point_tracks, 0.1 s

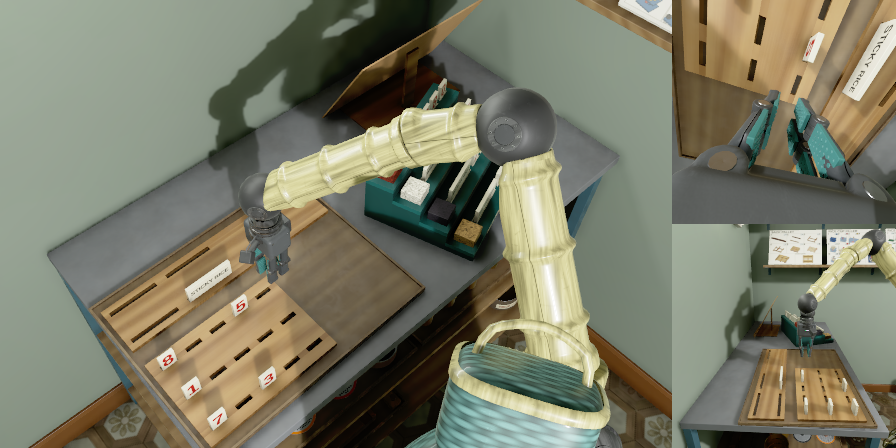R -133 89 1462, 1 60 80, -70 -57 43, 22. Base. Camera 1337, 0 -60 -80
0: (266.4, 231.5, 1.366)
1: (278.0, 271.6, 1.453)
2: (264.7, 259.5, 1.471)
base: (0.000, 0.000, 0.000)

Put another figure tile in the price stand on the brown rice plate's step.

0: (254.6, 239.8, 1.364)
1: (266.5, 279.6, 1.450)
2: (253.4, 267.3, 1.469)
